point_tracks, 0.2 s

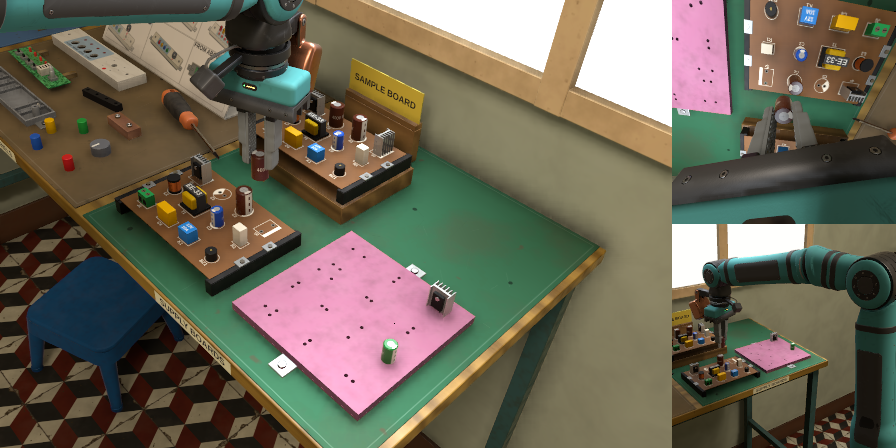R -96 -87 820, -7 77 63, -92 -30 27, 21. Camera 561, 7 -77 -63
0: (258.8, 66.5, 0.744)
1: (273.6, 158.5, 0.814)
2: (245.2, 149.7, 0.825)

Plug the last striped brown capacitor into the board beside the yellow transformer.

0: (221.3, 61.5, 0.772)
1: (230.1, 149.8, 0.842)
2: (220.0, 143.6, 0.852)
